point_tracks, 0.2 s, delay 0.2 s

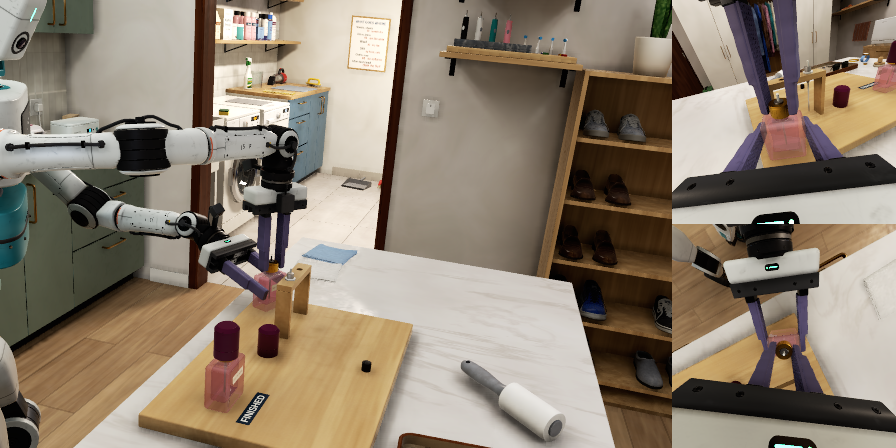R -136 82 1341, -9 95 29, 77 -12 63, 29. L -132 135 1352, 76 50 -42, -57 19 -80, 66. Camera 603, 9 -95 -29
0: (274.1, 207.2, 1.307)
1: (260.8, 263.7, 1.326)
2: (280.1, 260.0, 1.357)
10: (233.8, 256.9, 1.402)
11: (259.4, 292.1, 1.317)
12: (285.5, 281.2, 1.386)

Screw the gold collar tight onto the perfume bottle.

0: (273.8, 207.7, 1.307)
1: (261.4, 261.0, 1.344)
2: (279.4, 263.6, 1.339)
10: (234.0, 256.8, 1.402)
11: (261.8, 291.2, 1.323)
12: (283.7, 282.0, 1.381)
